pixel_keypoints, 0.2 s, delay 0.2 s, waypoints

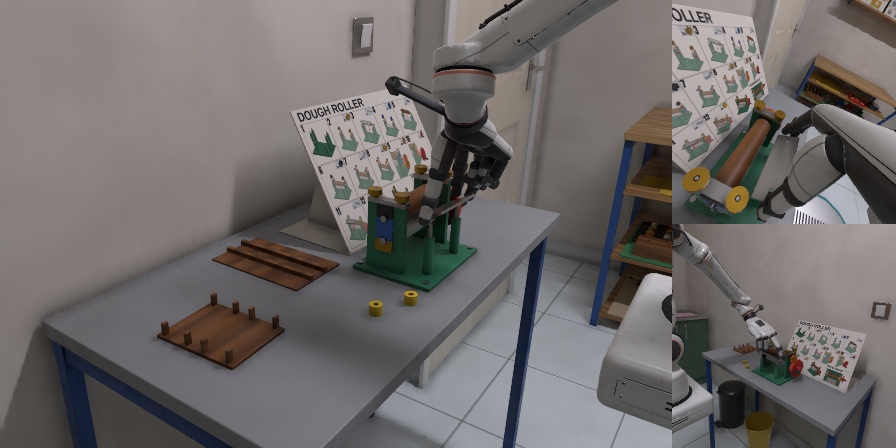R 198 -41 1062, -16 86 49, 58 -32 75, 134, tips 21 -10 177, 34 143 179, 9 148 178, -14 59 83, -31 59 75. Base. Camera 496, 1 -93 -38

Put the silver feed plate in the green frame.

R617371508581479514616447503t500505501i500500500m500496500r500500500l500500500 B486500500
